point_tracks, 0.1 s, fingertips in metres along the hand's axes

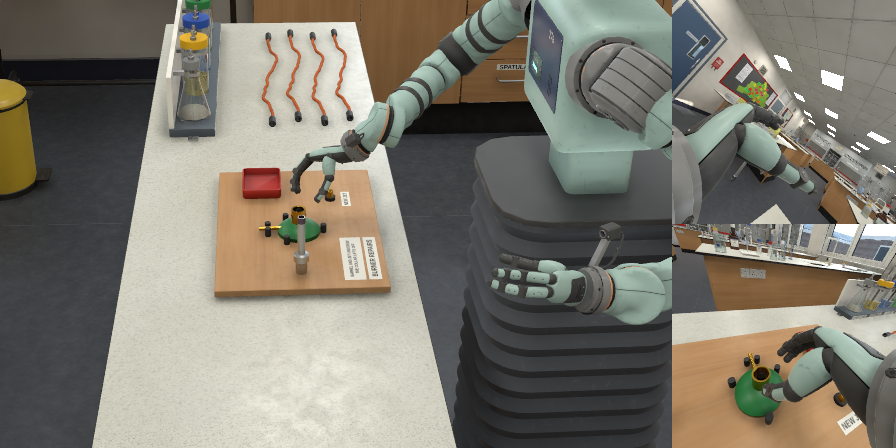R -56 -62 2174, -39 92 4, -75 -35 57, 43, tips 12 12 104, 20 67 105, 6 68 105. L 218 57 1465, -95 -25 19, 24 -20 95, 81, tips 13 10 103, 18 -89 104, 3 -89 105. Base. Camera 1145, 1 -86 -51
0: (330.3, 134.2, 2.169)
1: (318.2, 196.6, 2.156)
2: (294.3, 185.9, 2.192)
3 thumb: (0.012, 0.012, 0.104)
4 index: (0.020, 0.067, 0.105)
5 middle: (0.006, 0.068, 0.105)
10: (592.4, 291.3, 1.442)
11: (505.3, 258.0, 1.512)
12: (497.3, 276.4, 1.417)
13 thumb: (0.013, 0.010, 0.103)
14 index: (0.018, -0.089, 0.104)
15 middle: (0.003, -0.089, 0.105)
base: (0.000, 0.000, 0.000)

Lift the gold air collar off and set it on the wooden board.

0: (329.9, 136.3, 2.169)
1: (316.9, 198.3, 2.158)
2: (294.7, 188.4, 2.191)
3 thumb: (0.013, 0.017, 0.104)
4 index: (0.020, 0.065, 0.105)
5 middle: (0.006, 0.065, 0.104)
10: (592.6, 291.2, 1.442)
11: (505.5, 257.9, 1.512)
12: (497.5, 276.2, 1.417)
